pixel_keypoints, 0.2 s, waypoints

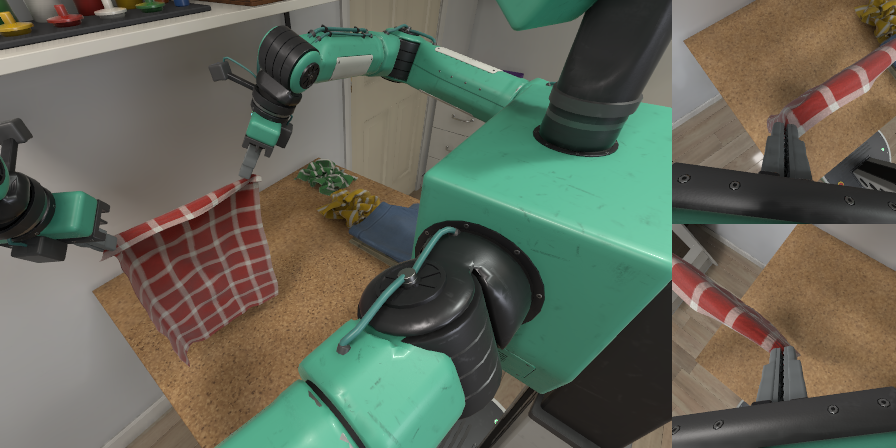R -164 -100 602, -46 68 56, -6 -66 75, 2. L -330 26 465, 1 32 95, 100 -8 1, 2. Base. Camera 1555, -4 -75 -66

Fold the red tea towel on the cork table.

R439353511415439514417431507 L206509518284545513272546513 B500500500
